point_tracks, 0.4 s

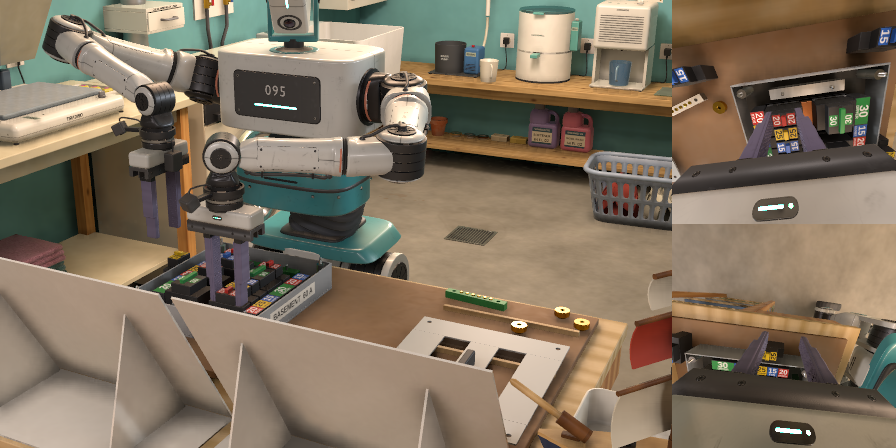R -344 5 1868, 0 94 34, 47 -30 83, 58. L -188 125 1642, 0 94 34, -89 -15 43, 41. Base. Camera 749, -1 -94 -34
0: (159.1, 167.6, 1.827)
1: (150.7, 231.3, 1.835)
2: (175.1, 219.5, 1.900)
10: (224.9, 230.1, 1.602)
11: (213.4, 291.1, 1.655)
12: (242.7, 297.4, 1.629)
base: (0.000, 0.000, 0.000)

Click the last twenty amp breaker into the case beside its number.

0: (159.1, 167.6, 1.827)
1: (150.8, 231.3, 1.835)
2: (175.1, 219.5, 1.900)
10: (224.6, 228.5, 1.601)
11: (210.3, 288.9, 1.657)
12: (245.4, 296.5, 1.625)
